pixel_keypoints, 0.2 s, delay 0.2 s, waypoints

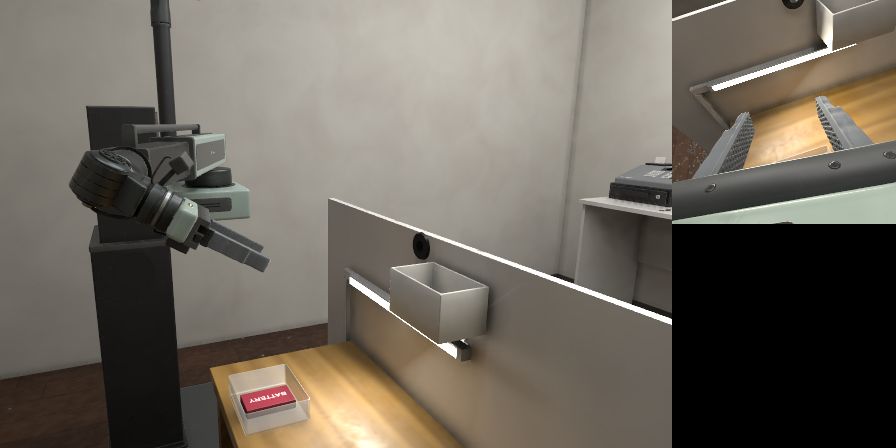R -128 51 774, 82 46 34, 28 20 -94, 70. Camera 484, 1 -98 -21

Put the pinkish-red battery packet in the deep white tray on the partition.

R354542513418575511424601513
